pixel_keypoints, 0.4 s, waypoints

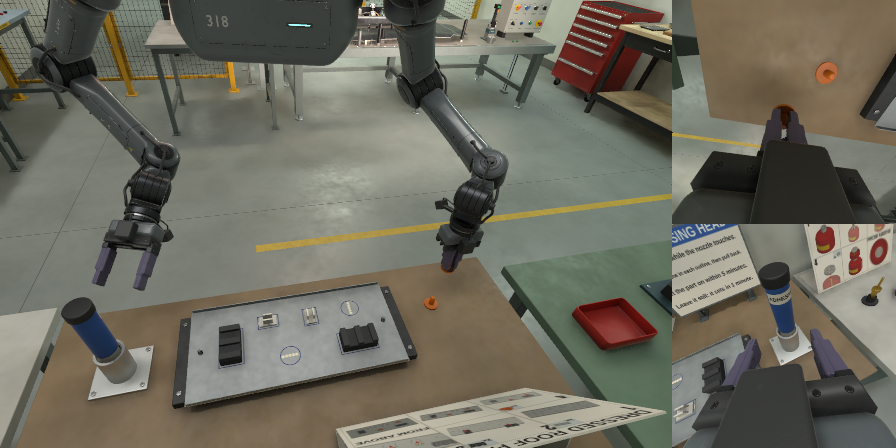R -432 115 712, -11 92 -37, -99 -10 4, 72. L 298 102 932, -4 75 66, -97 12 -20, 12. Base. Camera 758, 5 -75 -66

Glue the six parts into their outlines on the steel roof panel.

R304502500 L573525439561578446568576444 B500500500
